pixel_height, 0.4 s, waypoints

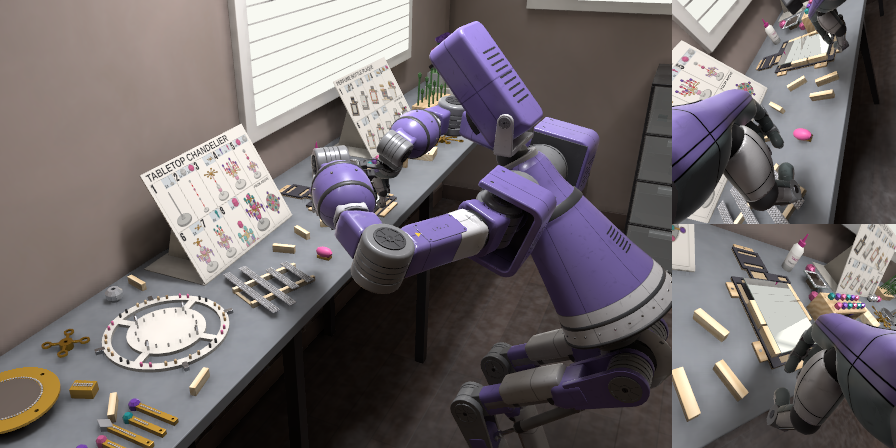R 92 743 1606, 0 100 0, -21 0 98, 11, tips 17 28 106, 18 64 107, 6 44 74, -10 40 66. L -31 673 1346, 0 100 1, 21 1 -98, 11, tips 18 -28 106, 18 -65 108, 7 -43 74, -10 -40 66. Base. Camera 827, -1 45 89, 100 3 0

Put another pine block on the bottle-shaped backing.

R368216058501543500499t500501500i500501500m500500501r500500501 L330224153500500500501t500501500i500499500m500500500r500500500 B500500500
